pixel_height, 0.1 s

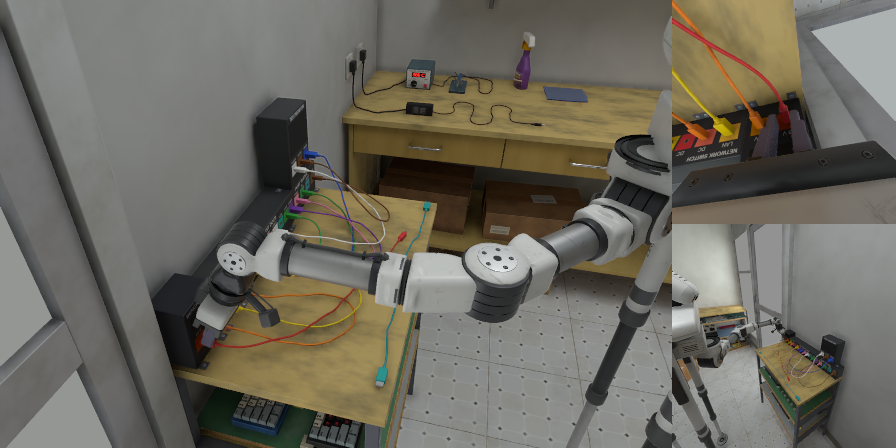R -231 650 622, -38 92 11, -28 0 -96, 18. Base. Camera 721, -1 56 83, 100 2 0

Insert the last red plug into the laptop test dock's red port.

R226316093500507500504 B500500500
